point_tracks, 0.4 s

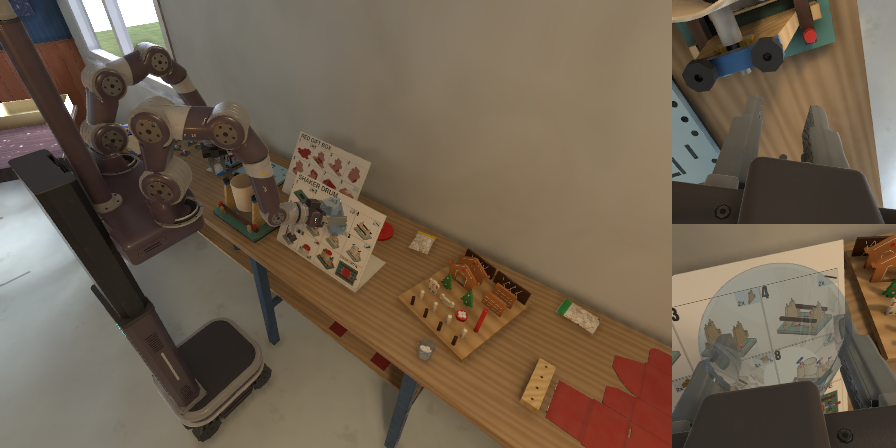R -3 -28 1116, 78 2 62, 56 40 -72, 72. L -500 -234 1465, 0 76 65, -94 23 -27, 33. Base. Camera 993, 0 -76 -65
0: (302.8, 212.8, 1.042)
1: (326.3, 209.1, 1.149)
2: (342.1, 219.9, 1.083)
10: (211.3, 142.5, 1.387)
11: (211.4, 169.4, 1.458)
12: (224.1, 167.1, 1.472)
base: (0.000, 0.000, 0.000)

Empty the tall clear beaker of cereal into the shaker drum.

0: (321.5, 234.5, 1.025)
1: (345.7, 231.5, 1.128)
2: (359.0, 247.4, 1.064)
10: (211.4, 142.5, 1.387)
11: (211.5, 169.4, 1.458)
12: (224.2, 167.1, 1.472)
